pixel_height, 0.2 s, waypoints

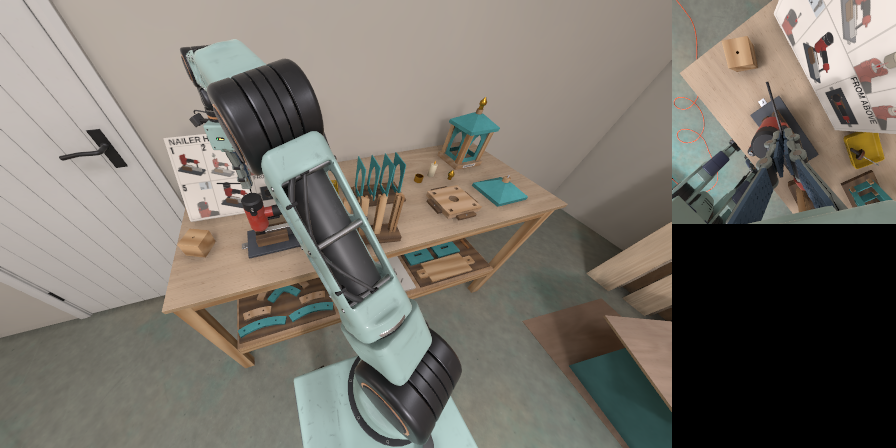R -262 387 541, 0 100 1, 2 -1 100, 3. Base. Camera 618, 0 72 69, 100 0 0

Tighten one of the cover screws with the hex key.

R245181231499444500497 B500500500
